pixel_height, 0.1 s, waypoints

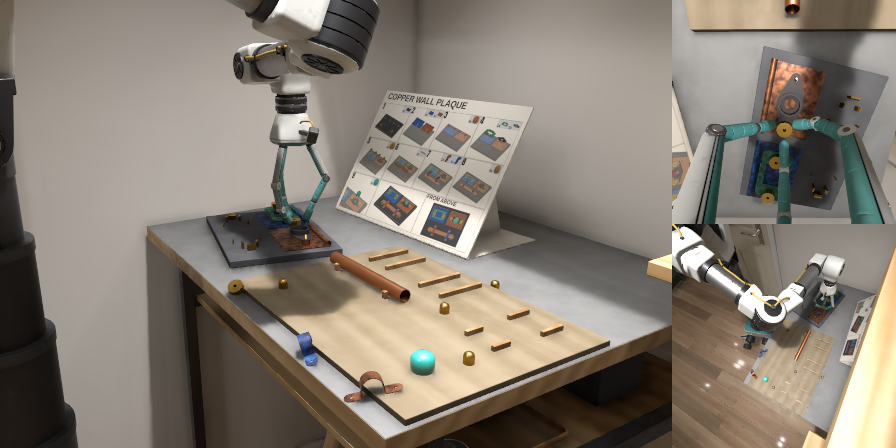R -84 354 1210, 0 100 0, -100 0 -3, 30, tips 0 -21 199, 19 11 199, -19 11 199. Base. Camera 406, 0 29 96, 100 1 0

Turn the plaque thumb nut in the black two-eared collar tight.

R293215052500430500499t500501500i500500500m500500500 B500500500
